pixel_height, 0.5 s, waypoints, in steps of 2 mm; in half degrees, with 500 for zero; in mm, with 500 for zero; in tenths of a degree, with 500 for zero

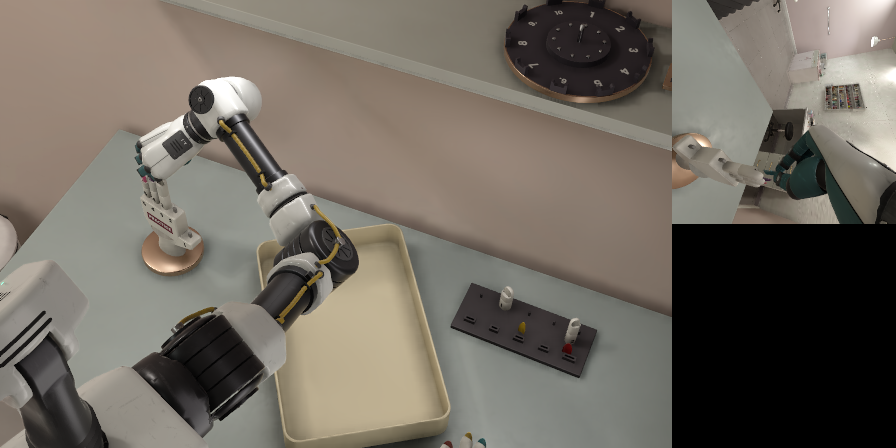R -326 1218 1110, -49 76 43, -65 1 -76, 0, tips 15 39 124, 17 50 125, 6 45 65, -10 41 58, -22 41 52. Base. Camera 2290, -1 78 63, 100 1 0

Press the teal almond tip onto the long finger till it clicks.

R154171534500500500500t501508497i501493498m500500500r500499501l500500500 B500500500
